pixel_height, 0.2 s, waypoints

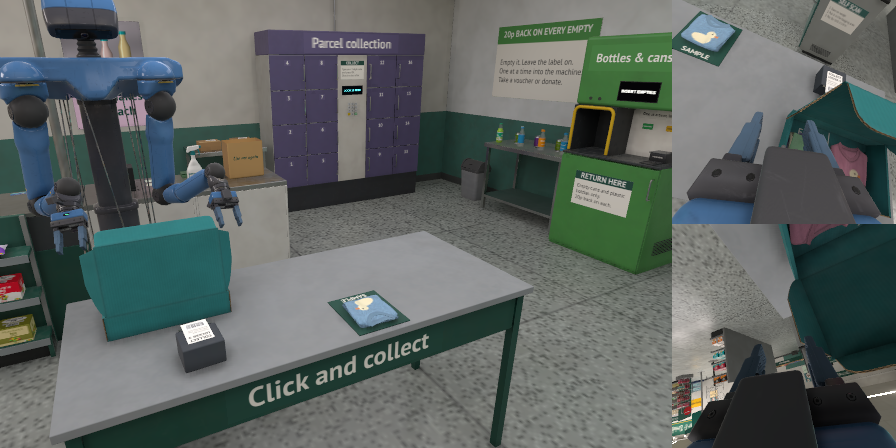R -839 541 1289, 29 68 -67, 95 -11 29, 57. L -385 540 1513, 35 68 -64, -81 -12 -57, 58. Base. Camera 830, 0 34 94, 100 1 0

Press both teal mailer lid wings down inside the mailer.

R070247288500500500500 L230222289500500500496 B500500500
